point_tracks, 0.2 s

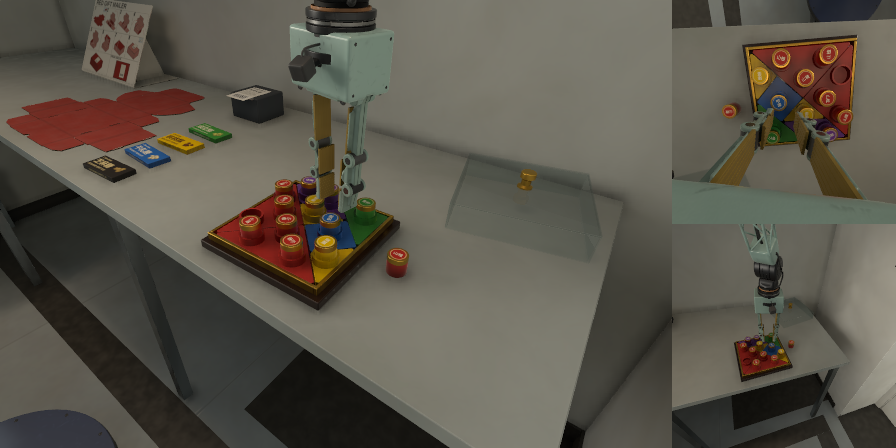R 1 -57 627, -2 82 58, -67 -44 59, 42. Base. Camera 1236, 1 -82 -57
0: (337.3, 117.4, 0.558)
1: (348.5, 196.0, 0.609)
2: (323.1, 181.6, 0.645)
base: (0.000, 0.000, 0.000)

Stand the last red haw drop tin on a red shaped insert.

0: (372.3, 131.4, 0.525)
1: (382.3, 213.4, 0.575)
2: (353.5, 197.6, 0.612)
